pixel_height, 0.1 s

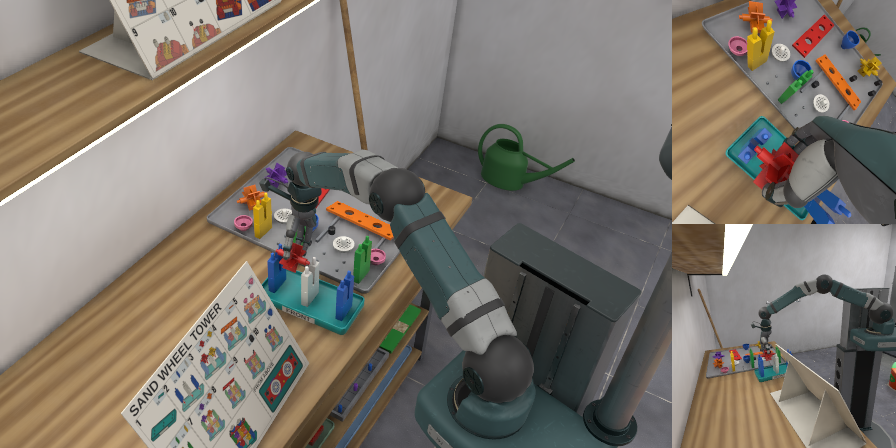R -67 1185 1242, -27 79 -54, 37 61 71, 40, tips 15 17 124, 21 75 125, 4 69 126. Base. Camera 1332, 2 66 75, 100 -3 0

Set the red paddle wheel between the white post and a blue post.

R292252146500497500485t501519497i499490499m500495499 B500500500
